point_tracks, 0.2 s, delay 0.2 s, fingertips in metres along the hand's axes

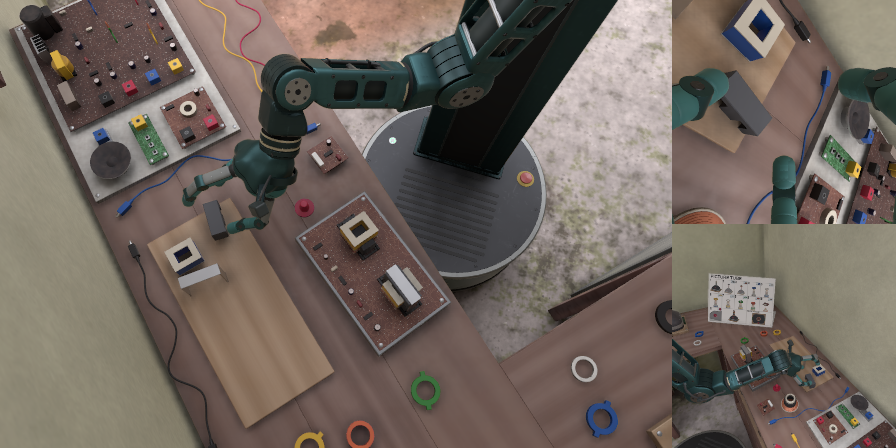R -193 -36 887, -74 43 52, -58 -80 -14, 81, tips 0 -49 153, 42 24 153, -42 24 153. Base. Camera 933, 0 -31 -95
0: (264.8, 164.0, 0.824)
1: (233.9, 225.8, 0.894)
2: (195.7, 174.7, 0.880)
3 thumb: (0.000, -0.049, 0.153)
4 index: (0.042, 0.024, 0.153)
5 middle: (-0.042, 0.024, 0.153)
base: (0.000, 0.000, 0.000)

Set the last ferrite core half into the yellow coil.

0: (256.1, 179.3, 0.863)
1: (227.2, 237.2, 0.933)
2: (190.6, 188.8, 0.919)
4 index: (0.042, 0.025, 0.153)
5 middle: (-0.043, 0.024, 0.153)
